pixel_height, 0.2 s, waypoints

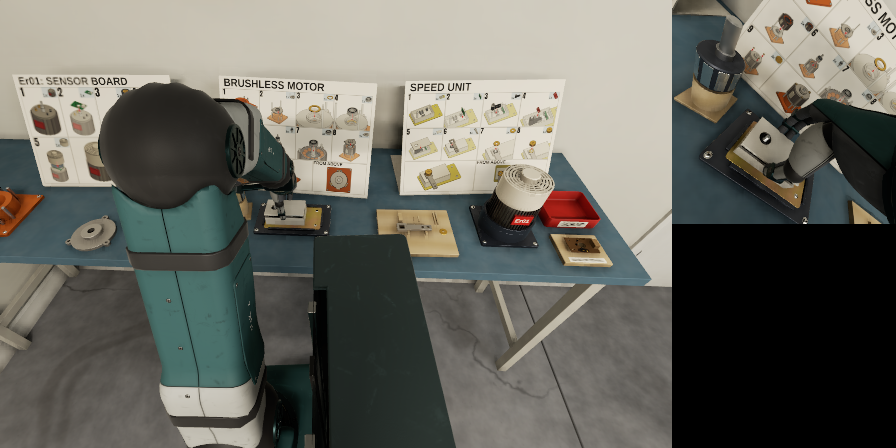R -133 589 595, -2 100 -1, 5 2 100, 51, tips 14 14 124, 24 79 125, 7 79 125. Base. Head -92 48. Camera 641, 0 74 67, 100 0 0

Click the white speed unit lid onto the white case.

R284205050500500500485t501519497i499491499m500491498 B500500500 E501500
